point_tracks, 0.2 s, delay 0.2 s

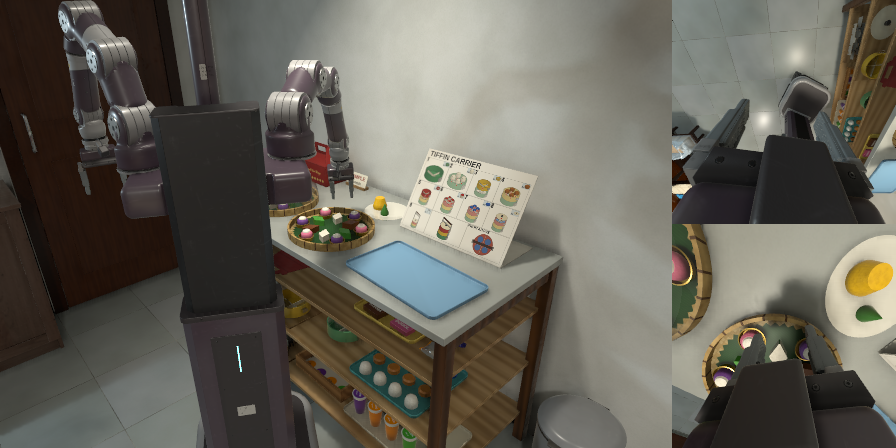R 24 -113 1866, 7 82 57, 100 -8 -1, 58. L -703 -115 1502, 3 90 43, 90 -21 38, 94. Base. Camera 790, -3 -90 -43
0: (339.3, 165.3, 1.797)
1: (331.0, 194.0, 1.866)
2: (351.6, 192.4, 1.865)
10: (96.3, 147.6, 1.451)
11: (125.4, 182.2, 1.524)
12: (85.3, 189.0, 1.480)
base: (0.000, 0.000, 0.000)

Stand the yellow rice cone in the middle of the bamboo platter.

0: (353.3, 165.8, 1.798)
1: (347.2, 190.3, 1.890)
2: (367.3, 190.6, 1.871)
10: (96.3, 147.6, 1.451)
11: (125.4, 182.2, 1.524)
12: (85.3, 189.1, 1.480)
